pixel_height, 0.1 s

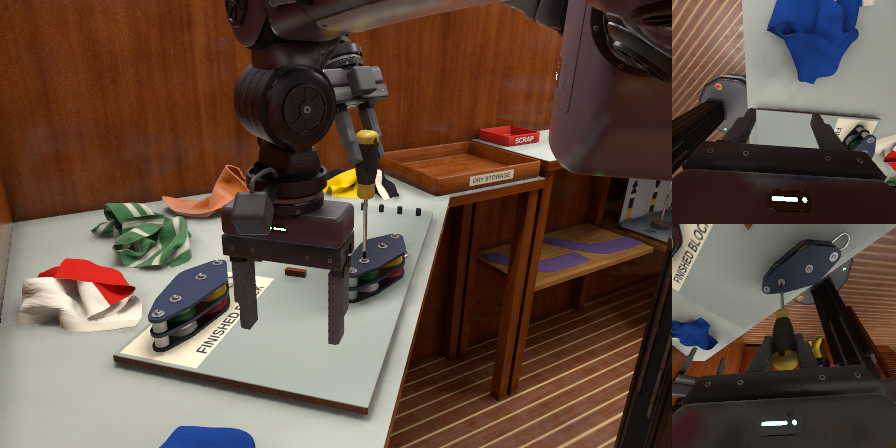R 44 176 723, 28 89 -36, 78 1 62, 32. L -42 269 420, 0 100 0, -96 0 28, 79. Base. Camera 416, 0 37 93, 100 0 0

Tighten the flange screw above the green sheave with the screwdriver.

R365155234500501500468 L290321147 B500500500
